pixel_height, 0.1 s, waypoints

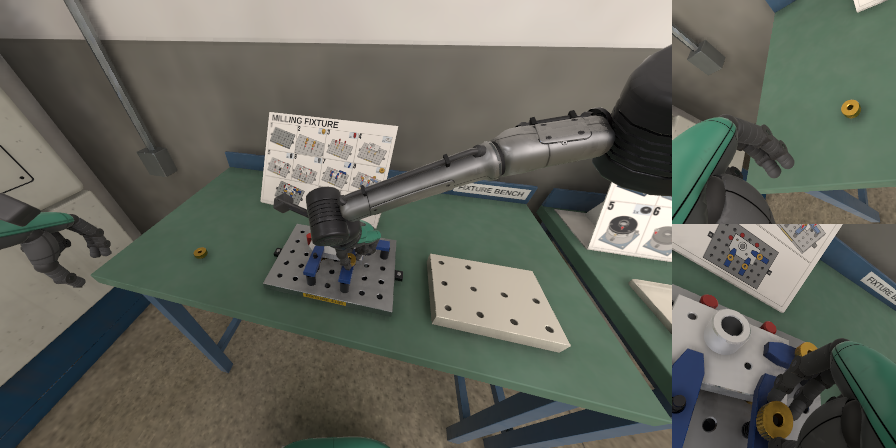R 31 386 328, 0 100 -1, 53 0 85, 21, tips 8 28 123, 25 65 126, 2 62 124, -10 42 56, -22 41 51. L -426 307 245, 0 100 0, 22 0 -98, 50, tips 15 -15 125, 23 -79 126, 6 -79 125, -10 -40 66, -21 -39 60. Base. Head -2 35. Camera 472, 0 66 75, 100 0 0

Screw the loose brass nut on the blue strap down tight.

R354248116500499500503t498499499i501500499m496503500r500499500l501499501 L129253135500487501499t500500500i500500500m500499500r500501500l500500500 B500500501 E503500
